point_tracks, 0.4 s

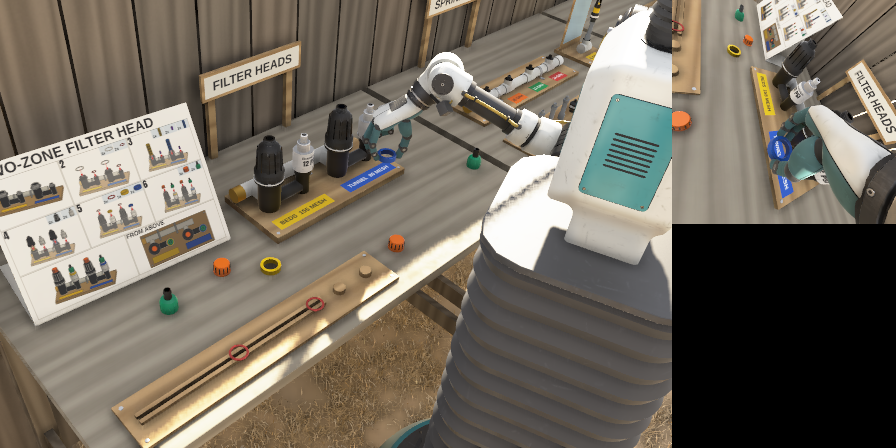R 114 -159 1521, -6 75 66, -99 2 -11, 36, tips 15 21 125, 24 71 125, 6 72 125, -10 41 58, -21 40 52. Base. Camera 987, 6 -76 -65
0: (392.2, 105.7, 1.442)
1: (398.2, 152.0, 1.524)
2: (373.7, 152.1, 1.518)
3: (0.015, 0.021, 0.125)
4: (0.024, 0.071, 0.125)
5: (0.006, 0.072, 0.125)
6: (-0.010, 0.041, 0.058)
7: (-0.021, 0.040, 0.052)
base: (0.000, 0.000, 0.000)

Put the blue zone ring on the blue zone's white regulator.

0: (381.7, 62.8, 1.474)
1: (385.0, 110.4, 1.555)
2: (367.4, 110.4, 1.550)
3: (0.016, 0.036, 0.122)
4: (0.023, 0.065, 0.124)
5: (0.006, 0.064, 0.123)
6: (-0.011, 0.042, 0.056)
7: (-0.021, 0.041, 0.052)
